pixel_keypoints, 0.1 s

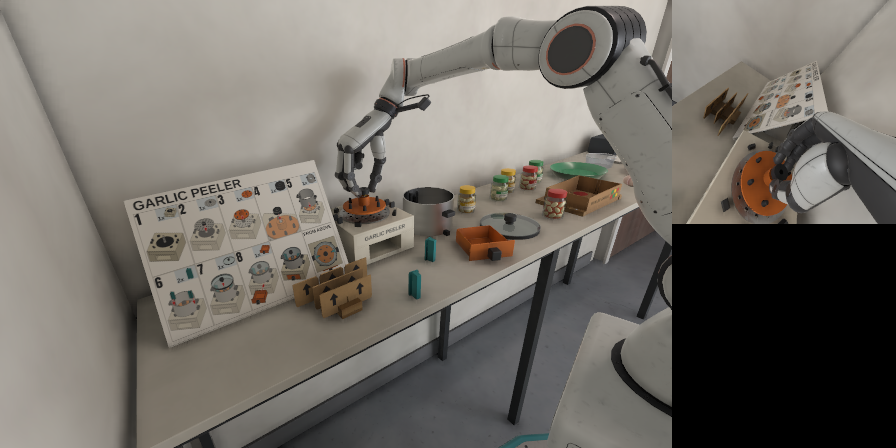R 74 -98 871, 8 90 42, -93 22 -28, 23, tips 21 44 177, 34 89 178, 9 87 179, -14 57 94, -30 55 85. Base. Camera 463, -8 -90 -42

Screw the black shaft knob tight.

R524376500532442495522445505t500507499i499499500m499497498r500500499l500500499 B500500500
